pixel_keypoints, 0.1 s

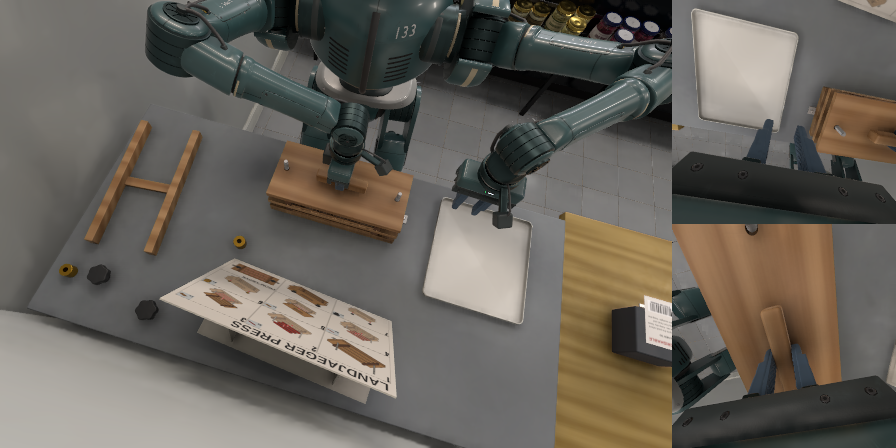R 13 -103 814, -6 35 93, -27 89 -36, 22. L 267 -37 710, -6 35 93, -95 -32 6, 30. Base. Camera 835, 6 -36 -93

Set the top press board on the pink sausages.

R509392501508418504501449498 L657430500
